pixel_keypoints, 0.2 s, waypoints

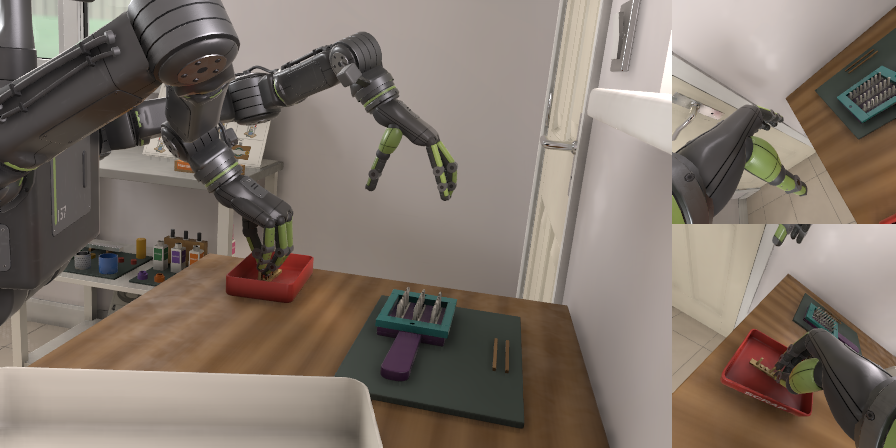R -101 57 994, 0 95 33, 98 6 -20, 0, tips 15 39 124, 21 54 126, 5 48 124, -13 52 122, -28 49 109. L 114 -56 1037, -6 97 24, -96 -13 26, 96, tips 15 13 123, 21 -106 124, 4 -107 125, -13 -107 122, -28 -104 103. Base. Camera 1137, 7 -97 -24

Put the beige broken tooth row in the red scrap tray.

R429443500424555501441558499t500495500i500506500m500507500r500508500l500506500 L578331500t500499500i500499500m500500500r500500500l500499500 B500500500
